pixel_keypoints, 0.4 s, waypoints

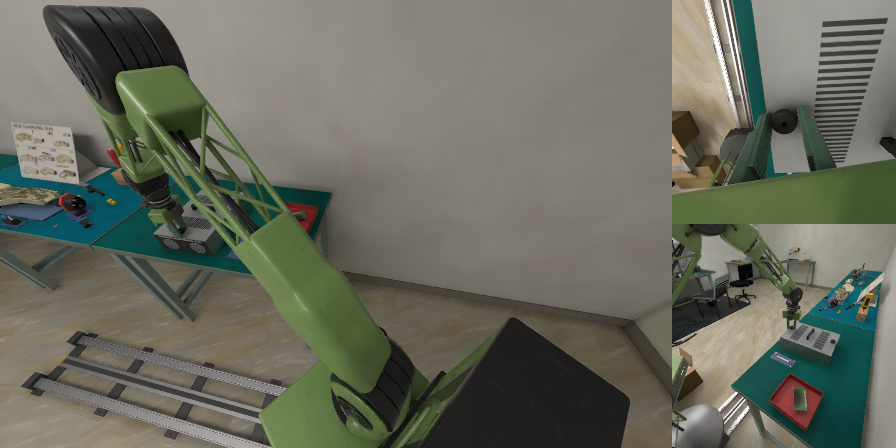R -589 34 860, 0 74 67, -3 -67 74, 33. Camera 693, 0 -74 -67

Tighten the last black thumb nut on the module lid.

R330475500348517505344506494
